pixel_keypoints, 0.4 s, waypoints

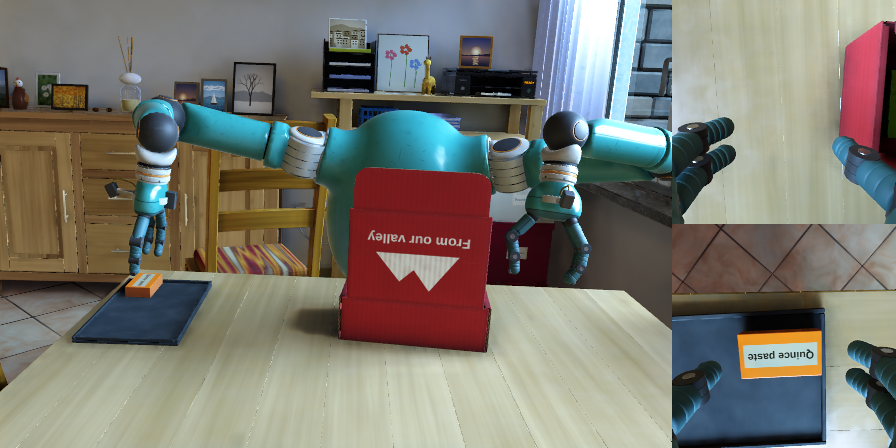R -357 61 1182, -18 95 25, 0 -26 97, 95, tips 0 -57 146, 12 56 147, -12 56 147. L 346 77 1062, -17 99 -1, -98 -17 10, 74, tips 0 46 145, 12 -45 146, -12 -45 146. Base. Camera 422, 3 -97 -24

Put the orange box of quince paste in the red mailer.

R312485508299594506318561510t500500500i500499500m500500500 L716462500t500500500i500500500m500500500 B500500500
